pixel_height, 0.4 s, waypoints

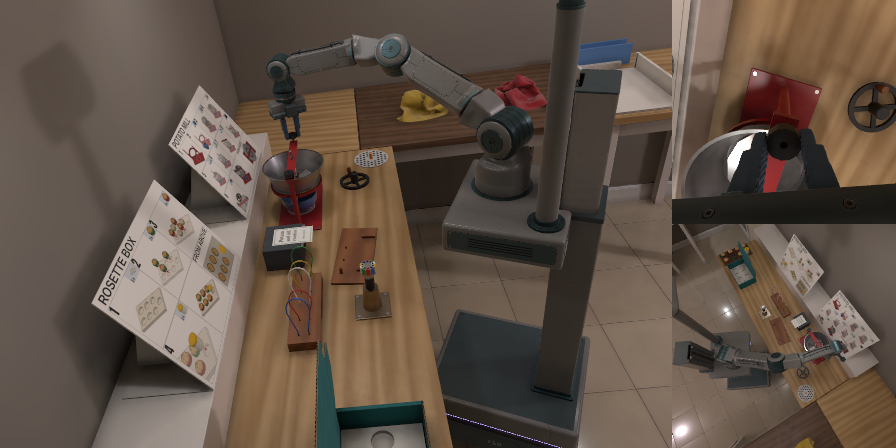R -244 775 1621, -1 100 0, 93 1 38, 28. Base. Camera 995, -7 58 81, 99 13 0

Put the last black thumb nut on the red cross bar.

R292136208500500500472 B500500500
